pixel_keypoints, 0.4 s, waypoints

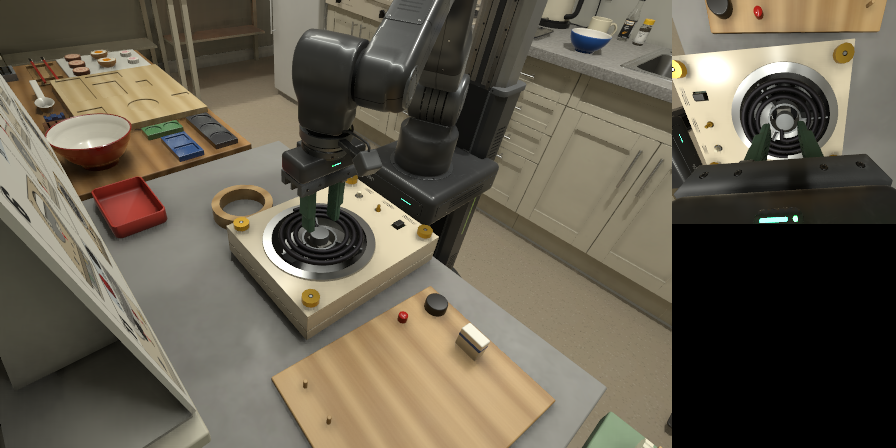R -23 -11 601, -7 76 65, -77 38 -52, 37. Base. Camera 1345, 8 -76 -65

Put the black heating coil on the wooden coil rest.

R487408525498496521468517522 B500500500
